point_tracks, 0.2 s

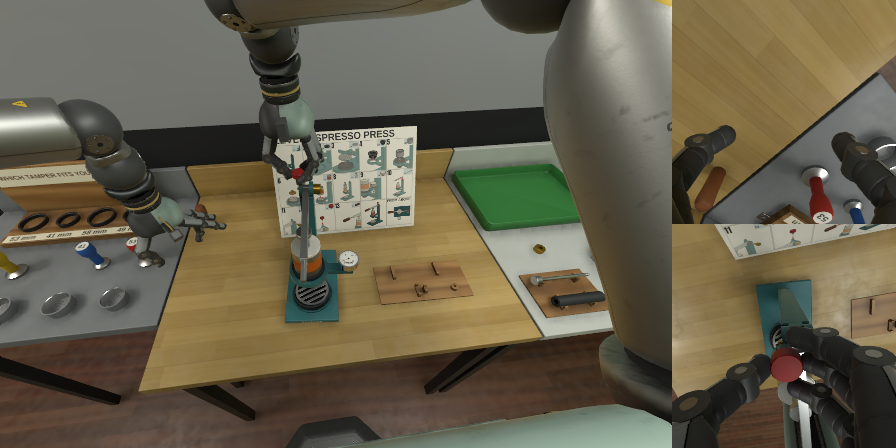R -78 -105 531, 4 66 75, 100 -4 -2, 19, tips 0 -18 144, 23 11 144, 0 20 146, -23 8 145. L -362 56 615, -1 65 76, -69 55 -48, 74, tips 0 47 145, 23 -102 129, 0 -45 146, -23 -101 131. Base. Camera 642, 0 -67 -74
0: (284.4, 111.9, 0.441)
1: (285.8, 171.0, 0.532)
2: (305.5, 170.0, 0.531)
3: (0.000, -0.018, 0.144)
4: (0.023, 0.011, 0.144)
5: (0.000, 0.020, 0.146)
6: (-0.023, 0.008, 0.145)
10: (151.7, 212.0, 0.524)
11: (157.7, 259.9, 0.592)
12: (197.3, 235.6, 0.638)
13: (0.000, 0.047, 0.145)
14: (0.023, -0.102, 0.129)
15: (0.000, -0.045, 0.146)
16: (-0.023, -0.101, 0.131)
base: (0.000, 0.000, 0.000)

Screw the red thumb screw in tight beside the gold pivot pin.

0: (284.5, 112.7, 0.443)
1: (290.5, 169.3, 0.537)
2: (300.9, 172.4, 0.529)
3: (0.000, -0.009, 0.141)
4: (0.023, 0.010, 0.145)
5: (0.000, 0.007, 0.143)
6: (-0.023, 0.009, 0.145)
10: (151.7, 212.0, 0.524)
11: (157.5, 259.9, 0.592)
12: (197.3, 235.6, 0.638)
14: (0.023, -0.103, 0.129)
15: (0.000, -0.046, 0.146)
16: (-0.023, -0.103, 0.128)
